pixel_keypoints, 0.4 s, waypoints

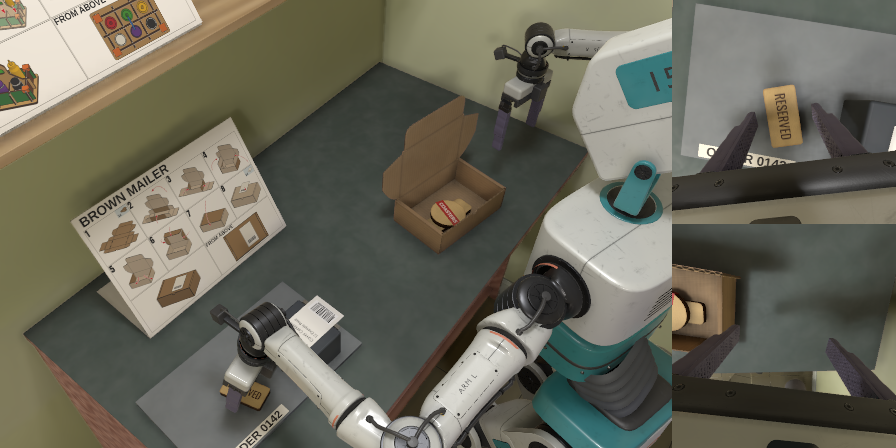R 451 -231 1560, 0 68 73, 75 -49 45, 128. L -177 314 1201, -23 58 78, 42 -67 62, 80. Base. Camera 1130, 0 -68 -74

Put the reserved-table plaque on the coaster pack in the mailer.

R687303500 L417706506 B500500500
